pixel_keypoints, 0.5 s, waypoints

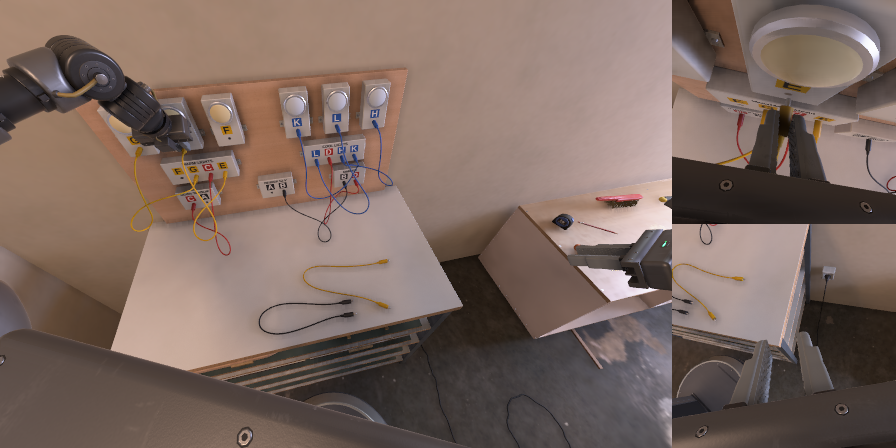R 473 61 488, -38 8 92, 81 -45 37, 25. L -419 -212 691, -13 9 99, 98 -16 14, 11. Base. Head 12 50. Camera 746, 0 -64 -77

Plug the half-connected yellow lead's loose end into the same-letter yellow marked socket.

R844550500 L323347514351378511343379513 B500500500
